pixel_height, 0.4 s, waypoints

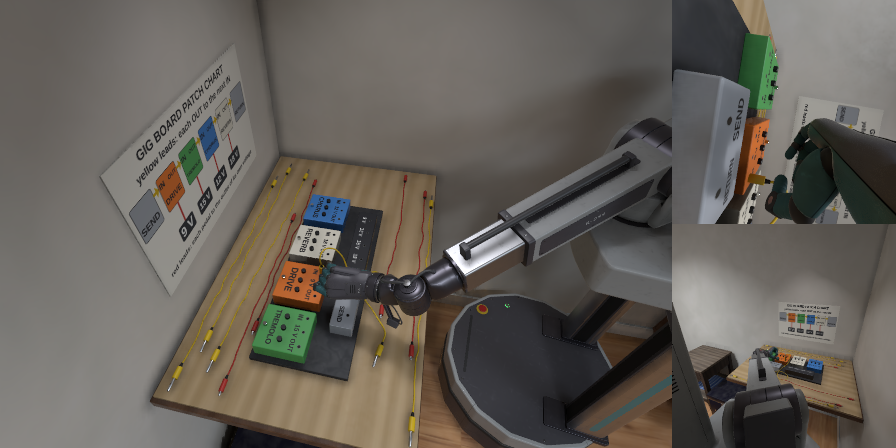R -24 781 566, -34 50 79, -94 -16 -30, 9, tips 17 28 104, 18 68 105, 6 36 87, -8 31 79, -18 33 71. Base. Camera 902, -1 72 69, 100 1 0

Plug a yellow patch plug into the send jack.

R345277172448502510499t500500500i500500500m500500500r500500500l500500500
